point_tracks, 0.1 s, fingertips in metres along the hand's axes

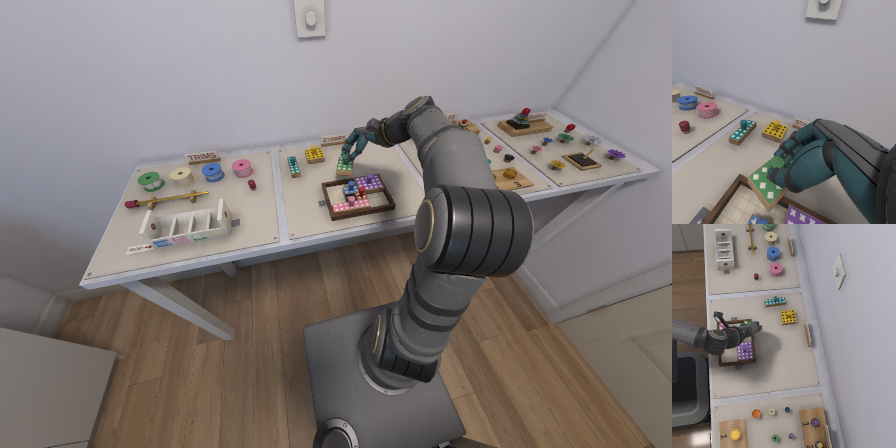R 29 -184 612, -57 60 56, -24 -77 59, 12, tips 13 27 104, 18 52 105, 4 52 105. Camera 475, 0 -62 -79
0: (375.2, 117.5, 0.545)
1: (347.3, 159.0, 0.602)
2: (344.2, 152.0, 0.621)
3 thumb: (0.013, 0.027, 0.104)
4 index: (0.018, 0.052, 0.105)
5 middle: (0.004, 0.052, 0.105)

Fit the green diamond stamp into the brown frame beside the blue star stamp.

0: (367.3, 124.3, 0.534)
1: (341.4, 167.7, 0.586)
2: (338.1, 163.4, 0.597)
3 thumb: (0.014, 0.036, 0.101)
4 index: (0.018, 0.046, 0.103)
5 middle: (0.004, 0.050, 0.104)
